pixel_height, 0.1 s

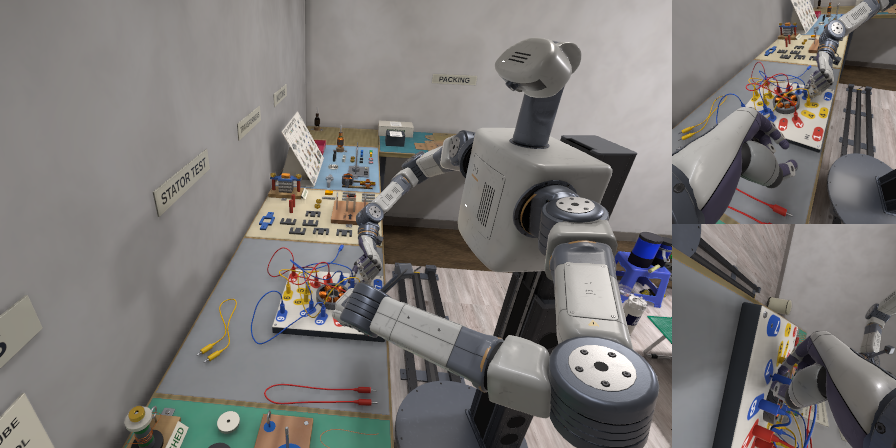R 78 700 916, -63 59 -50, 64 3 -76, 4, tips 17 34 124, 16 60 125, 7 45 64, -10 43 56, -22 42 52. L 94 588 634, 41 87 29, 58 0 -82, 9, tips 16 -30 124, 15 -64 125, 7 -43 74, -10 -41 66, -21 -39 60. Base. Camera 744, 2 48 88, 100 -3 0

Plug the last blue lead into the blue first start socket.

R353279052502500494501t500500500i500500500m500500503r500499503l500498503 L369319157500500500501t500500500i500500500m500500500r500500500l500500500 B500500500
